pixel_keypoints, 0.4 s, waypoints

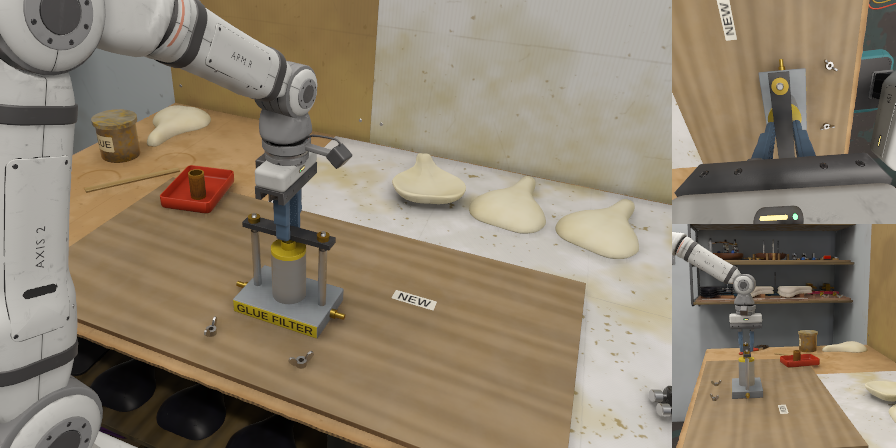R -74 4 897, -3 84 54, -40 49 -78, 25. Base. Camera 657, 3 -84 -54

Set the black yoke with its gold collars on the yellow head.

R450407505457501501446518509 B500500500
